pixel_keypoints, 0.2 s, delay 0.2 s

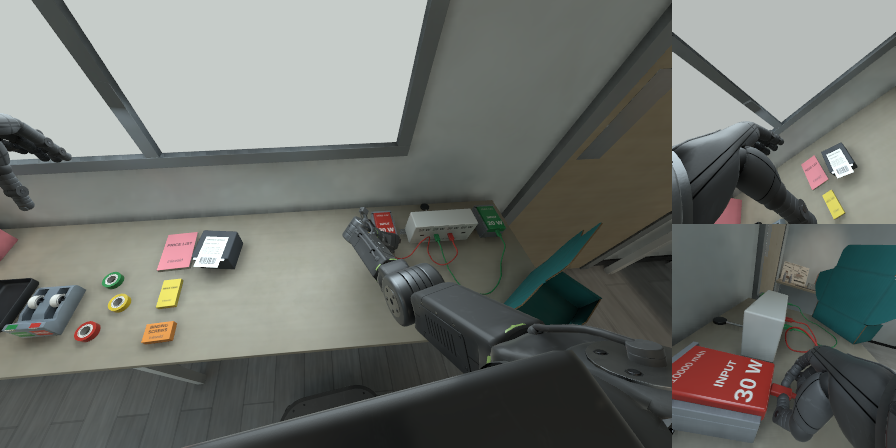R 180 62 875, 12 23 97, 98 12 -15, 1, tips 12 30 90, 15 50 92, 5 38 52, -9 36 47, -18 35 43. L -403 -65 345, 0 62 79, 21 77 -60, 81, tips 13 10 103, 18 -89 104, 3 -90 105, -11 -90 102, -24 -88 86. Base. Head -12 52. Camera 773, 0 -61 -79

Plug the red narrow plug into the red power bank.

R553514505548522503551524505t508525482i507472475m500500501r500499500l500500500 L120292506190466504227395504 B500500500 E499500
